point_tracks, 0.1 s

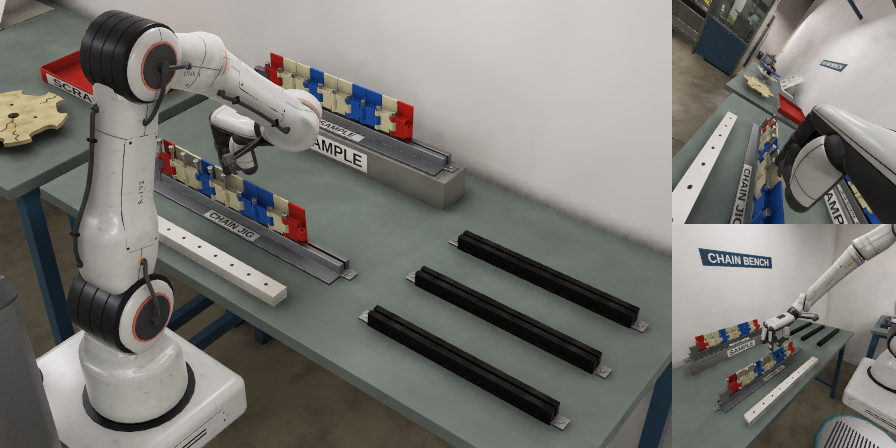R -206 -110 1761, -17 58 80, -57 -72 40, 0, tips 30 62 114, 24 67 177, 9 62 106, -14 57 94, -32 55 85. Base. Camera 1097, -2 -80 -60
0: (233.3, 124.9, 1.666)
1: (231.1, 169.9, 1.757)
2: (225.7, 162.8, 1.765)
3: (0.030, 0.062, 0.114)
4: (0.024, 0.067, 0.177)
5: (0.009, 0.062, 0.106)
6: (-0.014, 0.057, 0.094)
7: (-0.032, 0.055, 0.085)
base: (0.000, 0.000, 0.000)

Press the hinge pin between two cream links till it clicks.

0: (227.8, 124.0, 1.675)
1: (225.9, 168.7, 1.766)
2: (220.5, 161.6, 1.774)
3: (0.031, 0.063, 0.114)
4: (0.024, 0.068, 0.177)
7: (-0.032, 0.055, 0.086)
